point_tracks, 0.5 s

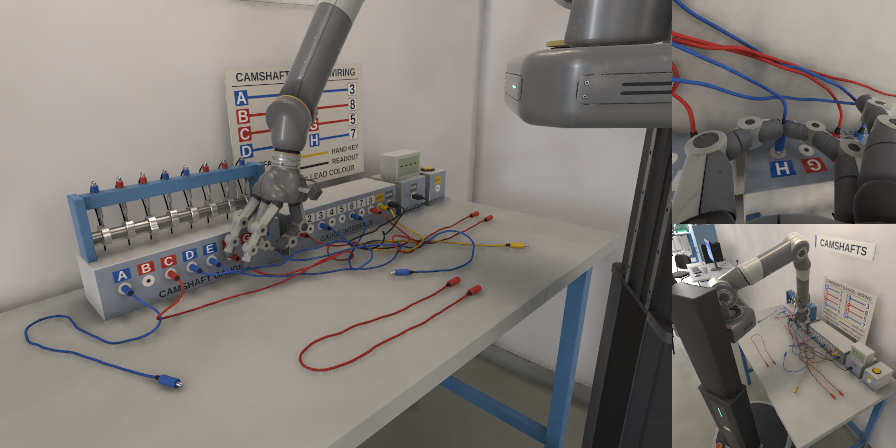R -128 52 950, -14 97 19, -68 4 -73, 0, tips 0 -13 158, 30 95 176, 0 8 160, -30 95 176. Base. Camera 1255, -4 -94 -33
0: (281.3, 191.7, 0.927)
1: (278.0, 247.3, 0.957)
2: (270.7, 248.1, 0.942)
3: (0.000, -0.013, 0.158)
4: (0.030, 0.095, 0.176)
5: (0.000, 0.008, 0.160)
6: (-0.030, 0.095, 0.176)
base: (0.000, 0.000, 0.000)

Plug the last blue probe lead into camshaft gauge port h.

0: (276.9, 189.4, 0.938)
1: (273.7, 244.4, 0.968)
2: (266.4, 245.1, 0.953)
3: (0.000, -0.006, 0.154)
5: (0.000, -0.003, 0.153)
